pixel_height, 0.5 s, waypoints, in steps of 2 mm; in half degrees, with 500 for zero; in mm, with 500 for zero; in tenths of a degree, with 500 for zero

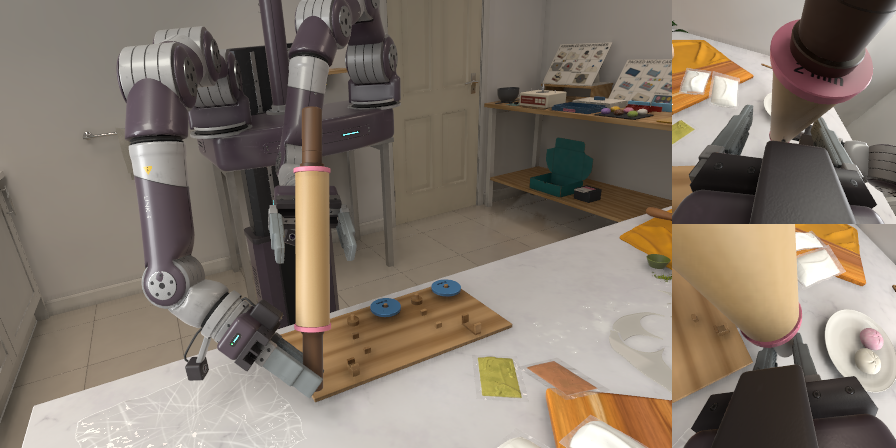R -70 407 475, 76 60 -24, 1 -38 -92, 26. L -50 253 548, 15 29 -95, -97 -15 -20, 85. Base. Camera 1387, -3 37 93, 100 9 0

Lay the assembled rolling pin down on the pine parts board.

R309377490501500500474 L315249566 B500500500
